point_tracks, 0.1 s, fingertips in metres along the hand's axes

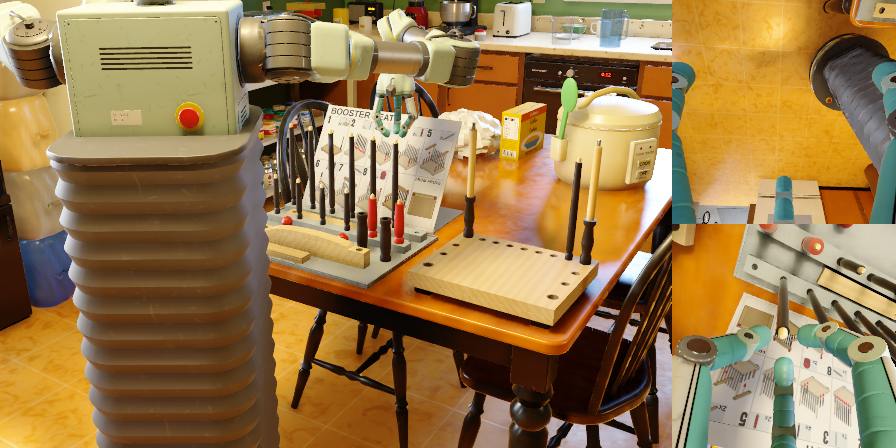R 144 -226 1765, 2 93 37, -75 -23 62, 26, tips 0 -21 146, 18 11 146, -18 10 146. L -546 -400 1735, 2 93 36, 100 -1 -2, 142, tips 0 82 147, 71 -41 147, -71 -41 147. Base. Camera 712, -2 -93 -36
0: (394.8, 79.9, 1.721)
1: (401.9, 131.0, 1.751)
2: (386.8, 128.2, 1.779)
3 thumb: (0.000, -0.021, 0.146)
4 index: (0.018, 0.011, 0.146)
5 middle: (-0.018, 0.010, 0.146)
10: (98.6, 2.3, 1.692)
11: (139.3, 54.2, 1.733)
12: (71.7, 55.3, 1.737)
13 thumb: (0.000, 0.082, 0.147)
14 index: (0.071, -0.041, 0.147)
15 middle: (-0.071, -0.041, 0.147)
base: (0.000, 0.000, 0.000)

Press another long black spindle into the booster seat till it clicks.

0: (394.8, 80.2, 1.722)
1: (401.9, 131.3, 1.751)
2: (386.8, 128.5, 1.780)
5 middle: (-0.018, 0.010, 0.147)
10: (98.6, 2.5, 1.693)
11: (139.3, 54.4, 1.734)
12: (71.8, 55.6, 1.738)
